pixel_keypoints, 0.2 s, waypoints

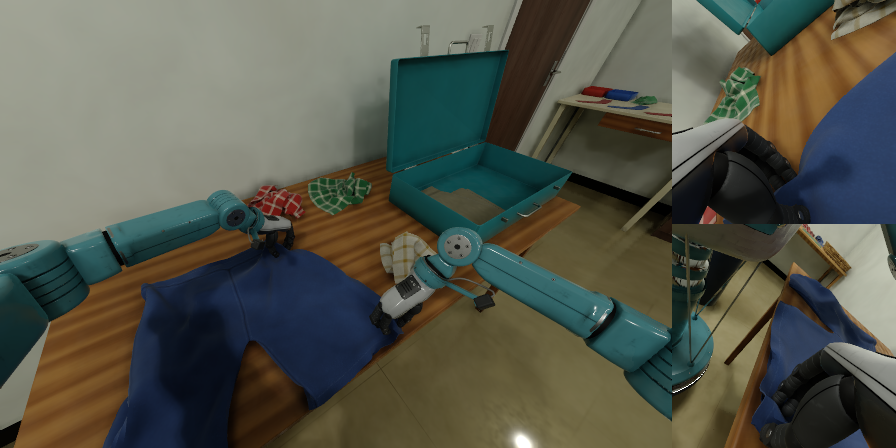R 124 217 510, 0 76 64, -95 19 -23, 19, tips 15 30 125, 21 64 125, 4 64 125. L -154 72 683, -1 76 65, -61 51 -61, 24, tips 14 -24 124, 21 -62 126, 4 -63 125. Base. Head 9 40. Camera 510, 0 -77 -64

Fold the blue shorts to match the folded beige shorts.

R567601508563647504551653509t500505500i500495500m500495500 L440489504442542509451532499t501494500i500506500m500505500 B500500500
